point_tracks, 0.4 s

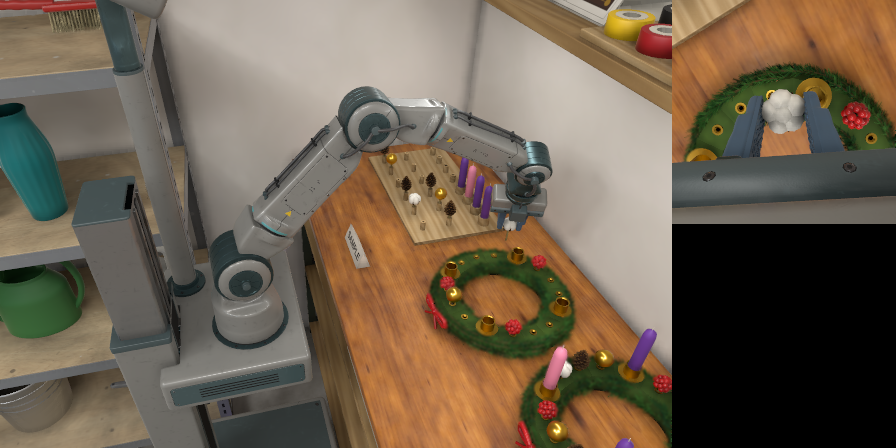R 405 0 1236, 8 54 84, 98 11 -16, 31. Base. Camera 909, -2 -79 -61
0: (519.5, 192.9, 1.136)
1: (497.3, 221.7, 1.241)
2: (520.1, 224.1, 1.232)
base: (0.000, 0.000, 0.000)

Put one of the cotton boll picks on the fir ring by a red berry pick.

0: (565.3, 213.2, 1.090)
1: (536.8, 242.5, 1.192)
2: (558.6, 242.8, 1.189)
base: (0.000, 0.000, 0.001)
